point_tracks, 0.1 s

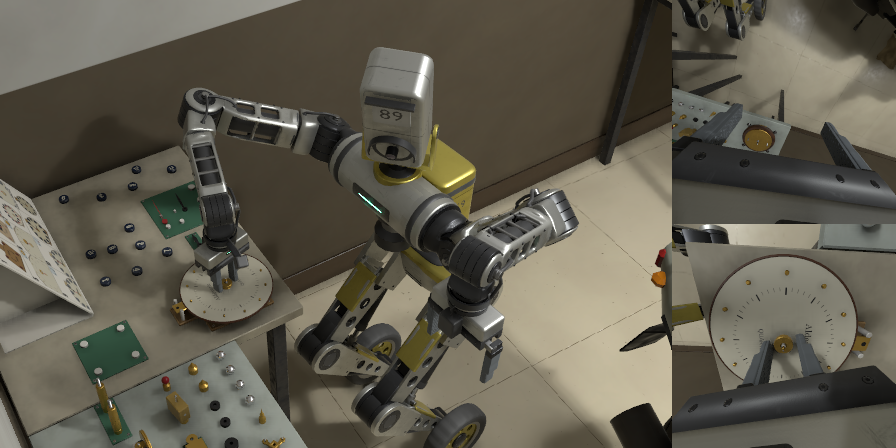R -237 121 1891, -1 71 70, -67 51 -53, 33. L 198 202 1410, -1 71 70, 62 55 -55, 110. Base. Camera 1469, 1 -71 -70
0: (220.0, 240.5, 1.807)
1: (233.7, 272.8, 1.906)
2: (215.3, 286.5, 1.877)
10: (467.3, 300.4, 1.326)
11: (487.9, 375.5, 1.374)
12: (430.9, 324.0, 1.446)
base: (0.000, 0.000, 0.000)

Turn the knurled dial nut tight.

0: (219.9, 240.5, 1.807)
1: (228.5, 270.6, 1.910)
2: (220.6, 288.7, 1.873)
